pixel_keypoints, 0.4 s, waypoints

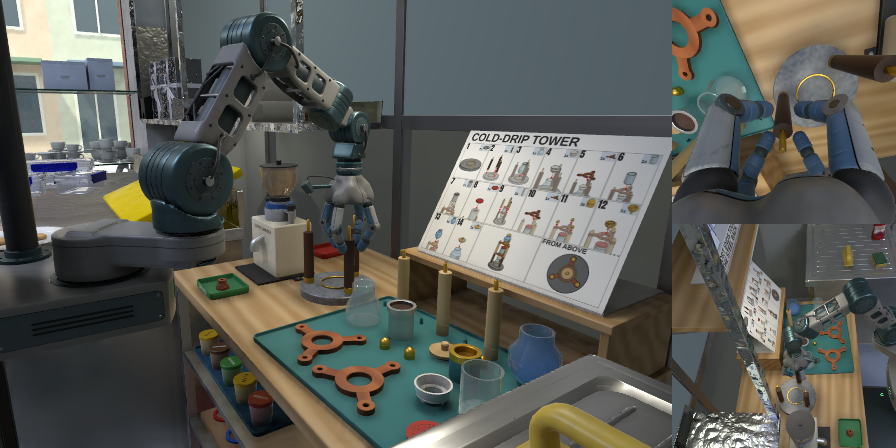R 30 43 1089, 0 97 23, 48 -20 86, 44, tips 0 -32 157, 32 0 157, 0 32 157, -31 0 157. Base. Camera 1192, 0 -97 -23

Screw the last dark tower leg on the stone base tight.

R512450500517530503506523497t500504500i496500500m500495500r504500500 B500500500
